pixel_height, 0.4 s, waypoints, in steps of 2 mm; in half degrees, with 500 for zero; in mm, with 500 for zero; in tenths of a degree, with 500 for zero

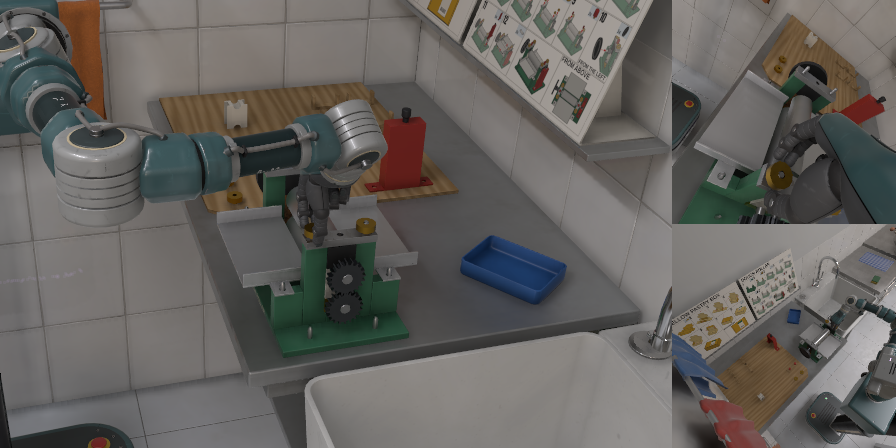R 8 711 1184, -2 100 -1, -23 1 97, 34, tips 15 22 124, 24 71 126, 7 71 125, -10 41 62, -21 40 56. Base. Camera 1739, 3 51 86, 100 -6 0

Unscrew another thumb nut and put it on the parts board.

R313226514500599498499t500500500i500499500m500500500r500500503l501499502 B500500500
